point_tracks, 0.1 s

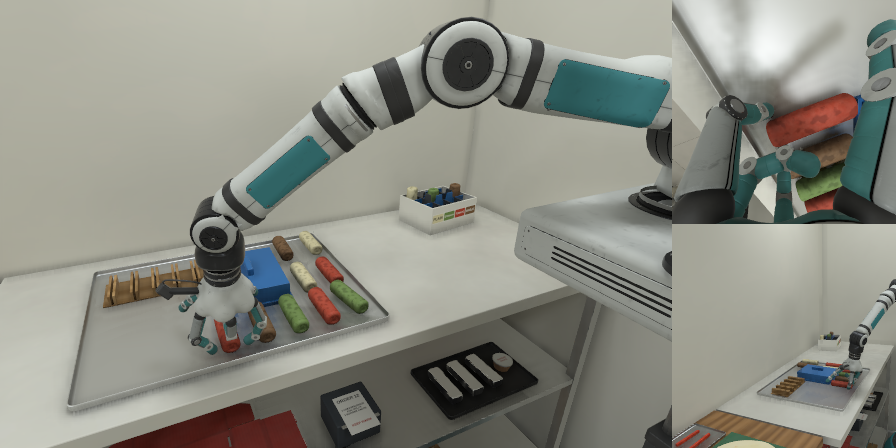R -197 212 753, -7 84 54, 75 -31 59, 106, tips 0 -33 147, 111 -36 130, 69 95 129, -19 27 147, 20 6 93. Base. Camera 1375, 0 -92 -39
0: (223.6, 288.6, 0.689)
1: (196.4, 354.4, 0.716)
2: (257.8, 322.0, 0.790)
3: (0.000, -0.033, 0.147)
4: (0.111, -0.036, 0.130)
5: (0.069, 0.095, 0.129)
6: (-0.019, 0.027, 0.147)
7: (0.020, 0.006, 0.093)
base: (0.000, 0.000, 0.000)

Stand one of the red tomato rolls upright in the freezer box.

0: (223.7, 288.7, 0.689)
1: (198.4, 353.5, 0.719)
2: (256.3, 322.9, 0.788)
3: (0.000, -0.024, 0.147)
4: (0.111, -0.037, 0.129)
6: (-0.015, 0.021, 0.147)
